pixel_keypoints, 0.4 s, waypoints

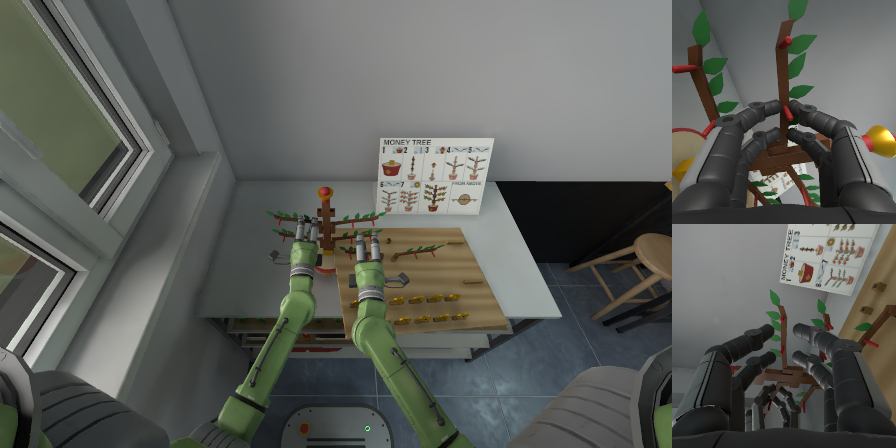R 89 46 753, 4 -75 66, 21 65 73, 20, tips 18 -18 146, 18 18 147, -18 18 147, -18 -18 146. L -85 -4 807, 1 -79 61, 23 -59 -77, 4, tips 19 10 145, 18 -10 146, -18 -9 145, -18 10 145. Base. Head 0 52. Camera 881, 0 -61 -79

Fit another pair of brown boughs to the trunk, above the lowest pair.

R533582500531516496532531504t500500500i500501500m500500500r500500500 L467551504471495508469500499t500486493i500523487m500523487r500480490 B500500500
